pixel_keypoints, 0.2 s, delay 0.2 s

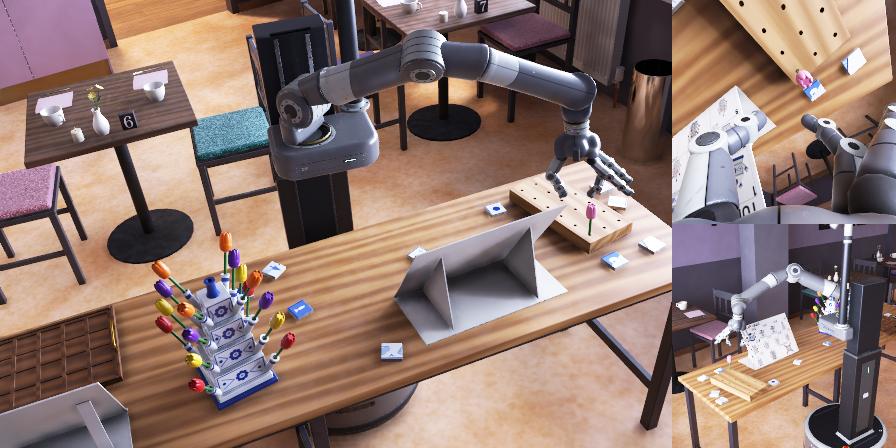R 640 -90 1807, 19 84 51, 93 1 -35, 47, tips 0 -36 176, 30 125 157, 0 34 179, -30 125 157. Base. Camera 1296, -10 -79 -60

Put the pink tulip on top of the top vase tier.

R755398520740457520770456519t500499500i500500500m500500500r500500501 B500500500
